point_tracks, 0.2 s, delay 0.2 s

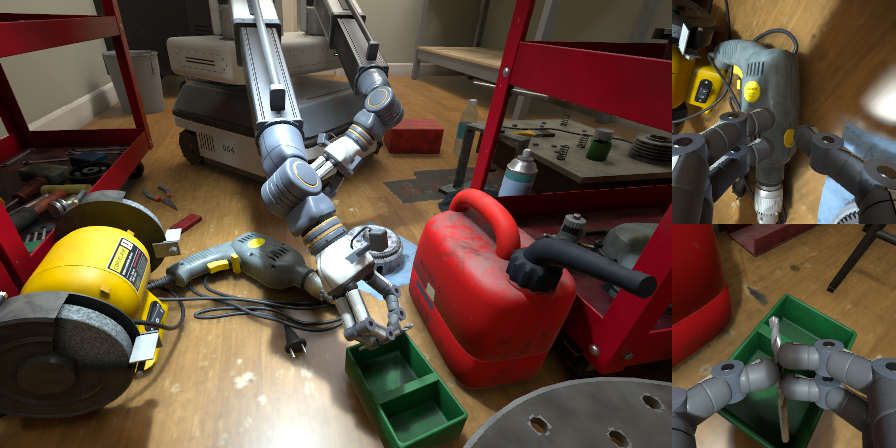R 77 149 462, 57 82 -11, -54 26 -80, 0, tips 0 -12 130, 12 4 130, -12 5 131. L -57 -53 735, -65 76 5, 42 30 86, 13, tips 0 16 145, 12 -14 146, -12 -14 146. Camera 467, 3 -85 -52
0: (341.2, 260.9, 0.476)
1: (396.0, 332.2, 0.470)
2: (389.9, 340.1, 0.454)
3: (0.000, -0.012, 0.130)
4: (0.012, 0.004, 0.130)
5: (-0.012, 0.005, 0.131)
10: (344.7, 153.7, 0.729)
11: (311.4, 200.6, 0.749)
12: (303.8, 194.9, 0.721)
13: (0.000, 0.016, 0.145)
14: (0.012, -0.014, 0.146)
15: (-0.012, -0.014, 0.146)

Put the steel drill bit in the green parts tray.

0: (341.1, 277.2, 0.491)
1: (393.0, 346.8, 0.487)
2: (387.0, 355.0, 0.471)
3: (0.000, -0.008, 0.128)
4: (0.012, 0.001, 0.128)
5: (-0.012, 0.001, 0.129)
10: (344.7, 153.8, 0.729)
11: (311.4, 200.6, 0.749)
12: (303.8, 194.9, 0.721)
13: (0.000, 0.015, 0.145)
14: (0.012, -0.015, 0.147)
15: (-0.012, -0.015, 0.147)
